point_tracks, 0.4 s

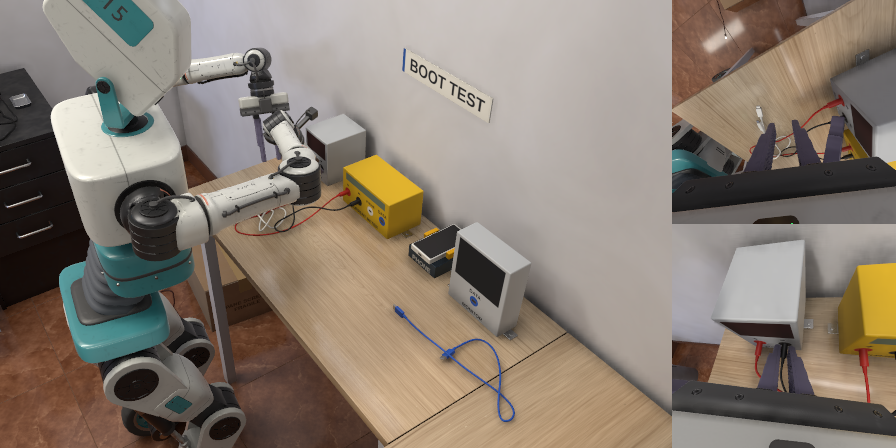R -56 -153 1848, 32 33 89, 54 71 -46, 14. L -178 -186 1836, 11 96 26, 97 -17 20, 30. Base. Camera 1109, 0 -77 -63
0: (298.7, 149.1, 1.741)
1: (311.6, 163.5, 1.856)
2: (318.0, 171.7, 1.840)
10: (264.1, 111.3, 1.805)
11: (279.2, 153.8, 1.841)
12: (261.2, 156.5, 1.832)
base: (0.000, 0.000, 0.000)

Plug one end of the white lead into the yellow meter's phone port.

0: (297.4, 148.4, 1.736)
1: (308.8, 161.1, 1.854)
2: (318.4, 173.3, 1.831)
10: (264.0, 111.3, 1.805)
11: (279.1, 153.8, 1.841)
12: (261.1, 156.5, 1.831)
